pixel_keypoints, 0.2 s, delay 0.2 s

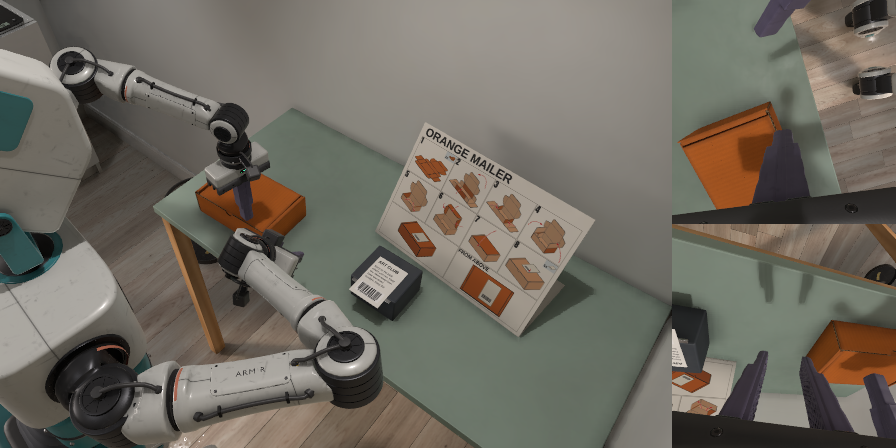R -102 60 1181, 23 2 97, -87 -44 21, 40. L -204 -25 1253, 0 65 76, -76 50 -42, 0. Base. Camera 1062, -1 -66 -76

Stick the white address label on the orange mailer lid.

R432540502464548502440529502 L402425501406484501413478501 B495501488
